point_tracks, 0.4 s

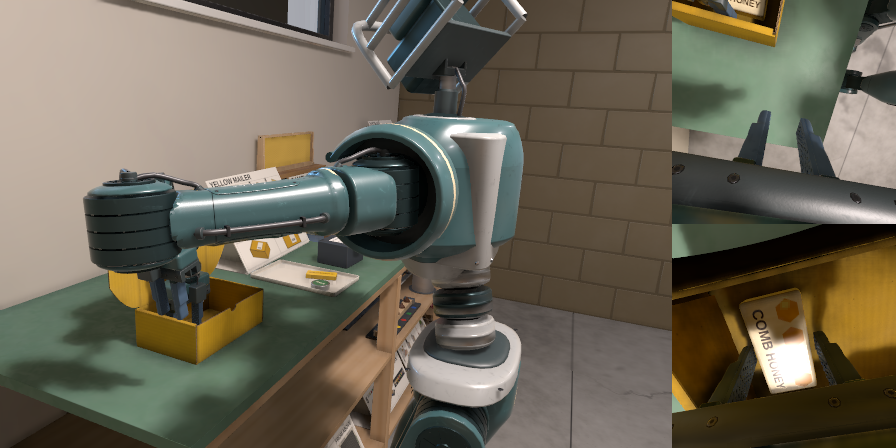R -320 228 1108, -5 97 25, 42 -20 89, 63. L -279 145 888, 4 92 39, 91 13 -40, 30. Base. Camera 526, 5 -97 -24
0: (183.2, 277.1, 1.078)
1: (170.8, 338.1, 1.071)
2: (197.2, 323.0, 1.145)
10: (159.2, 244.3, 0.842)
11: (182.8, 310.9, 0.878)
12: (160.0, 305.2, 0.898)
base: (0.000, 0.000, 0.000)

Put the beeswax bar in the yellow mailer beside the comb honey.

0: (188.3, 235.4, 1.070)
1: (175.9, 296.6, 1.063)
2: (202.0, 283.9, 1.137)
10: (159.2, 244.2, 0.841)
11: (182.8, 310.7, 0.878)
12: (160.0, 305.1, 0.898)
